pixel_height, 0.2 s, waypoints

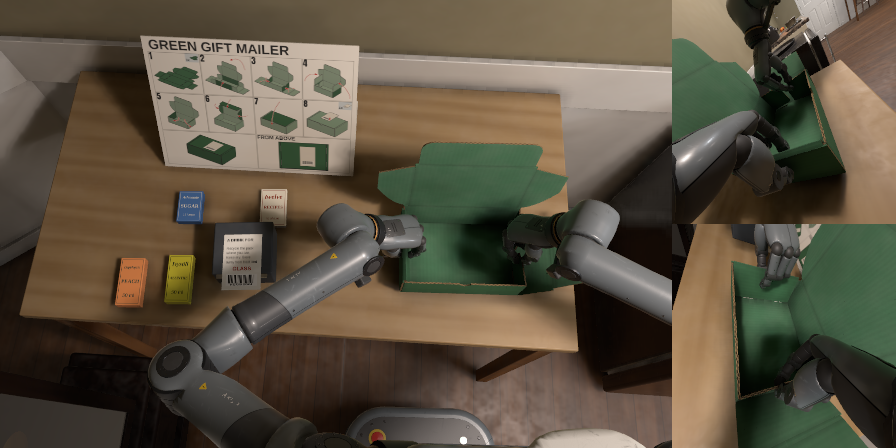R 350 1156 352, 13 96 -24, -71 26 65, 0, tips 16 40 123, 24 50 123, 6 45 64, -14 42 56. L 124 1158 367, 13 99 0, -95 12 -30, 2, tips 13 -31 122, 24 -54 122, 6 -46 62, -14 -46 61. Base. Camera 1213, -1 94 35, 100 2 0

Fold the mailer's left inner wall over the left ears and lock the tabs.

R519257058500500500500t511521491i499487494m500500500r500500500 L406253044499500498498t506476492i500506498m500502501r500501499 B500500499
